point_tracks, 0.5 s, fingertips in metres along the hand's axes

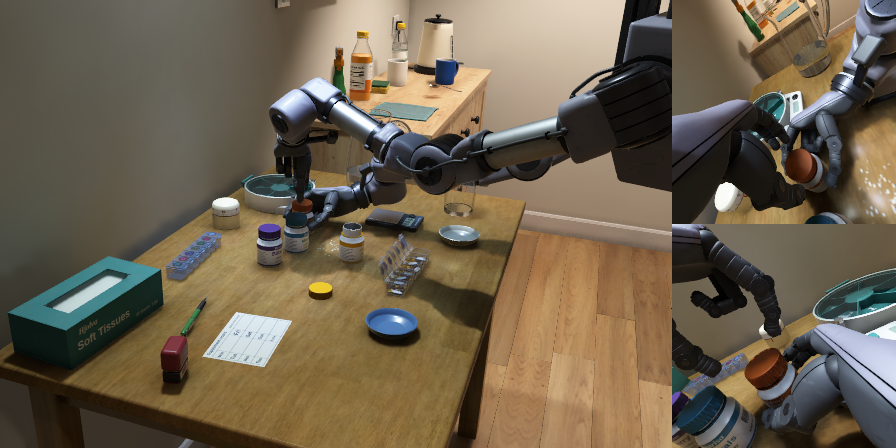R -78 -6 1581, -61 64 -47, -75 -28 60, 56, tips 15 11 125, 24 84 126, 5 81 125, -11 40 66, -27 38 60. L -77 -74 1546, -3 92 39, 2 39 -92, 55, tips 15 -12 124, 24 -82 125, 5 -82 125, -11 -40 66, -27 -37 60. Base. Camera 640, 3 -92 -39
0: (332.9, 187.4, 1.638)
1: (312.7, 224.9, 1.558)
2: (288.1, 215.7, 1.604)
3 thumb: (0.015, 0.011, 0.125)
4 index: (0.024, 0.084, 0.126)
5 middle: (0.005, 0.081, 0.125)
6 ring: (-0.011, 0.040, 0.066)
7 little: (-0.027, 0.038, 0.060)
10: (300.1, 136.2, 1.499)
11: (299.1, 195.4, 1.511)
12: (300.2, 183.6, 1.580)
13 thumb: (0.015, -0.012, 0.124)
14 index: (0.024, -0.082, 0.125)
15 middle: (0.005, -0.082, 0.125)
16 ring: (-0.011, -0.040, 0.066)
17 little: (-0.027, -0.037, 0.060)
base: (0.000, 0.000, 0.000)

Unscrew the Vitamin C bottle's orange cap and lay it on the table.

0: (332.9, 187.4, 1.638)
1: (311.0, 224.3, 1.561)
2: (289.7, 216.3, 1.601)
3 thumb: (0.015, 0.013, 0.125)
4 index: (0.023, 0.075, 0.126)
5 middle: (0.005, 0.077, 0.124)
6 ring: (-0.011, 0.040, 0.067)
10: (301.9, 147.2, 1.515)
11: (300.9, 205.6, 1.527)
12: (301.8, 193.6, 1.596)
14 index: (0.024, -0.081, 0.126)
15 middle: (0.005, -0.083, 0.125)
